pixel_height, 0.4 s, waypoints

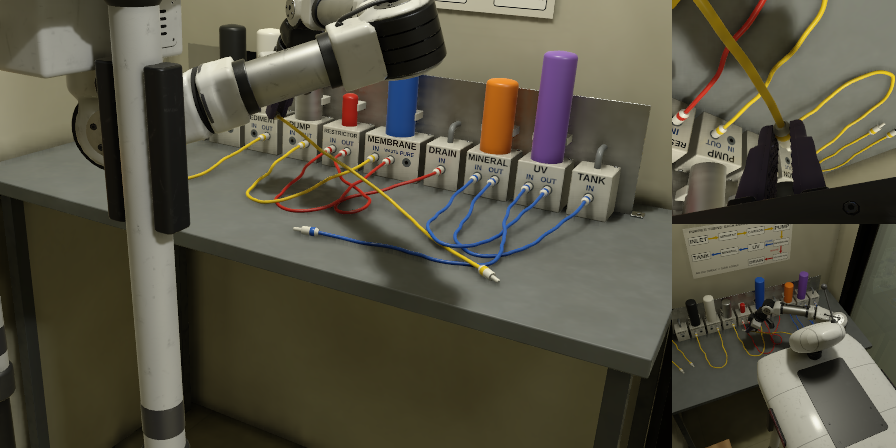R -96 330 1426, -26 86 44, -86 0 -51, 12. Base. Camera 479, 1 36 93, 100 -4 0

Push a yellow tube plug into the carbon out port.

R244102138500555498488 B500500500
